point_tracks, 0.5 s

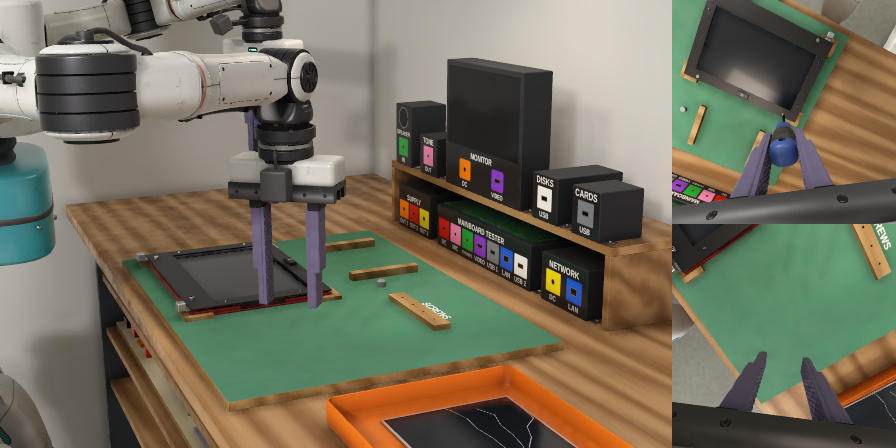R -54 83 1226, 2 97 25, 95 6 -30, 50. L -113 -129 1656, 1 97 26, -82 -14 55, 31. Base. Camera 489, -2 -97 -25
0: (286.5, 194.6, 1.195)
1: (262.3, 290.7, 1.236)
2: (317.4, 295.3, 1.215)
10: (262.3, 67.7, 1.625)
11: (252.3, 141.4, 1.670)
12: (277.3, 144.3, 1.642)
base: (0.000, 0.000, 0.000)

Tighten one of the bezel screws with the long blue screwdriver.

0: (286.5, 194.7, 1.195)
1: (262.3, 290.8, 1.236)
2: (317.5, 295.4, 1.215)
10: (260.9, 67.9, 1.625)
11: (257.8, 143.7, 1.651)
12: (269.1, 142.4, 1.661)
